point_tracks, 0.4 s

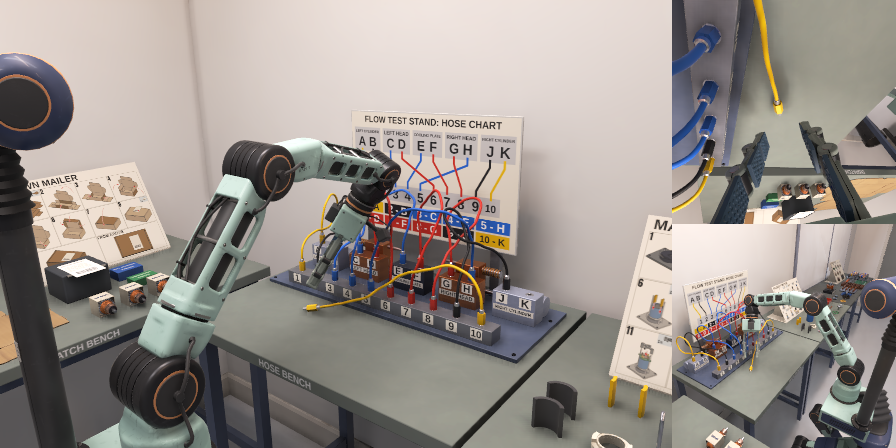R -42 115 1291, -48 82 32, -15 28 -95, 47. Base. Camera 572, -4 -96 -29
0: (342.4, 230.5, 1.252)
1: (319.4, 268.2, 1.322)
2: (314.0, 278.9, 1.259)
base: (0.000, 0.000, 0.000)

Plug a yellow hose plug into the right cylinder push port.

0: (342.4, 240.6, 1.258)
1: (318.0, 274.7, 1.332)
2: (310.4, 285.7, 1.270)
